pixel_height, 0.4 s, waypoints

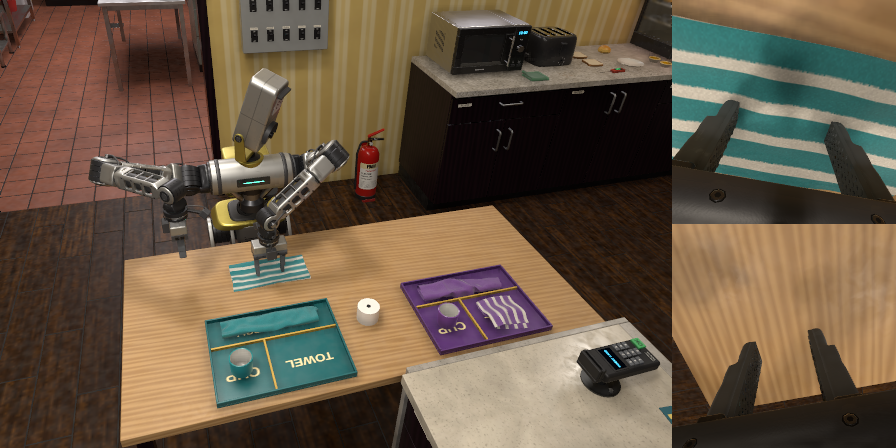R -429 1021 1259, 0 100 0, 30 -1 -95, 40. L -173 1164 1341, 0 100 0, 95 0 32, 72. Base. Camera 1178, 2 58 81, 100 -4 0

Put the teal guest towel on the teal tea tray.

R181248157500500500500 L269270011500500501490 B500500500
